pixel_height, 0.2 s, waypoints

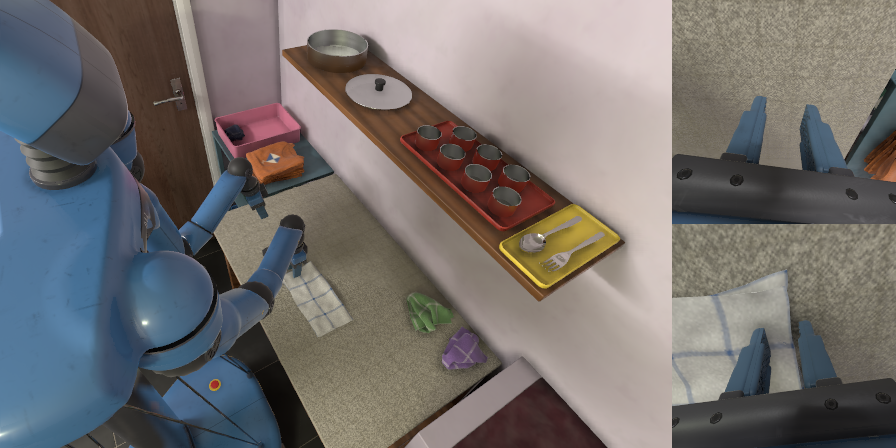R -64 1126 776, 2 100 -3, -54 3 84, 30. L -192 1024 956, 21 97 14, -39 -5 92, 35. Base. Camera 1147, 5 75 66, 100 -7 0

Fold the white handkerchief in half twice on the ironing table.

R293270015500500500497 L261210123 B500500500
